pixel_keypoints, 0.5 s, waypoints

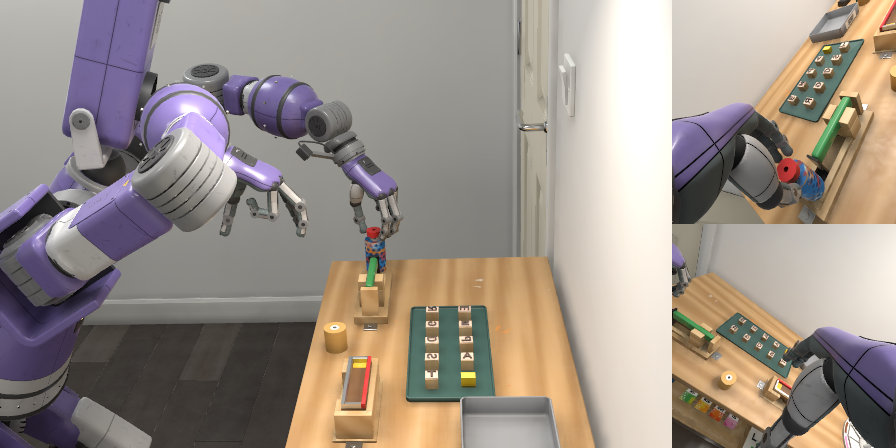R -112 6 1391, 8 92 39, 99 -4 -11, 96, tips 15 -12 123, 24 105 124, 6 106 125, -10 40 66. L 72 10 1712, 7 92 40, -78 -19 59, 34, tips 16 -22 124, 24 -71 125, 6 -72 126, -10 -40 66. Base. Camera 796, -8 -92 -39

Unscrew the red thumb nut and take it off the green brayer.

R418394500t500500500i500500500m499500500r500500500 L534417500538498503538514496t500500500i500501500m500500500r500500500 B500500500
